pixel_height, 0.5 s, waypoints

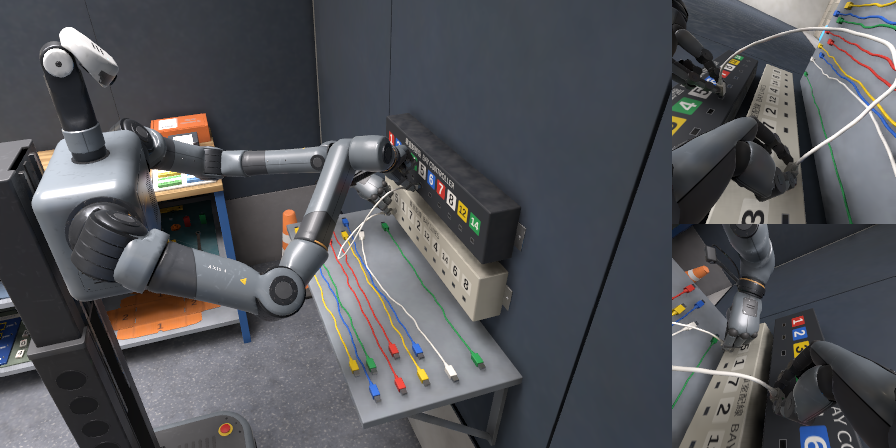R 157 586 1066, 57 81 15, 3 -20 98, 3, tips 13 32 124, 24 57 126, 6 44 65, -14 43 57. L 115 743 1204, 57 81 14, -53 23 82, 2, tips 17 -33 124, 25 -59 125, 6 -45 64, -14 -43 57. Base. Camera 870, -2 55 84, 100 4 0

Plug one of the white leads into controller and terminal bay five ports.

R409182284500500500497t503516495i499484494m500501499r500500500 L385207126500500500498t503484495i499515494m500500500r500500500 B499500500
